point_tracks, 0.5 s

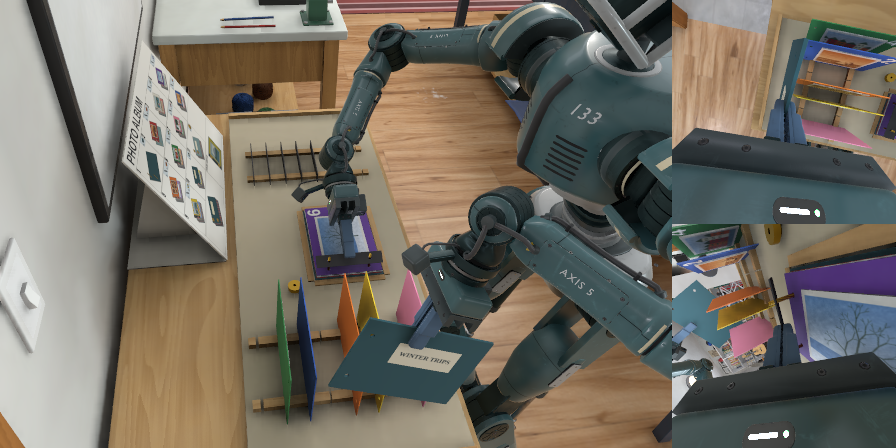R 25 55 1138, 12 95 -30, -13 31 94, 1. L 109 150 785, -40 77 50, -16 -59 79, 3. Base. Camera 884, 5 -72 -70
0: (340.4, 193.5, 1.174)
1: (348.7, 249.8, 1.128)
2: (347.1, 252.7, 1.148)
10: (462.0, 269.7, 0.725)
11: (414.2, 329.0, 0.794)
12: (419.0, 342.1, 0.776)
base: (0.000, 0.000, 0.000)

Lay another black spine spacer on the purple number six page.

0: (340.0, 197.5, 1.179)
1: (348.7, 253.3, 1.129)
2: (346.1, 257.6, 1.163)
10: (462.0, 269.6, 0.725)
11: (414.5, 329.7, 0.793)
12: (418.7, 341.1, 0.777)
